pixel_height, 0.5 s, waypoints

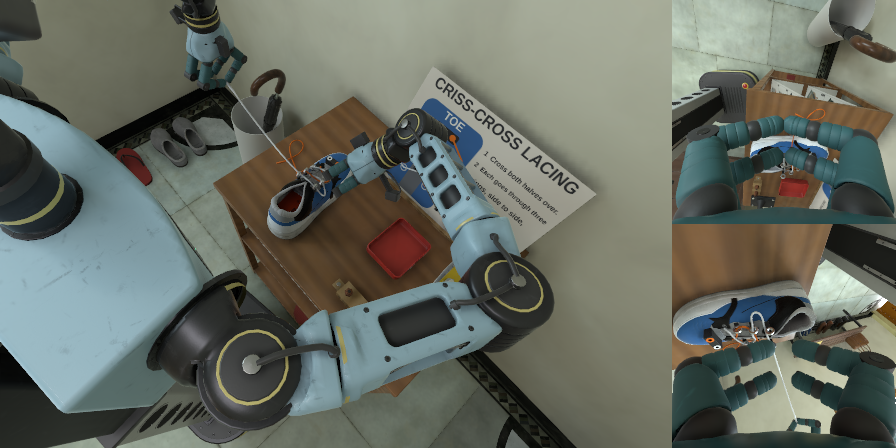R 51 634 403, -59 80 6, -58 -38 -72, 14, tips 19 -15 109, 19 15 109, -19 15 109, -19 -15 109. L -196 573 597, 2 100 -1, 62 -1 78, 0, tips 19 7 109, 19 -7 108, -19 -8 109, -19 9 109. Base. Camera 820, 8 90 43, 100 -9 0

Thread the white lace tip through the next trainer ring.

R333179186500499500500t500500500i500500500m500500499r500501499 L210068267501500502500t500499500i500500499m500502499r500497499 B500500500
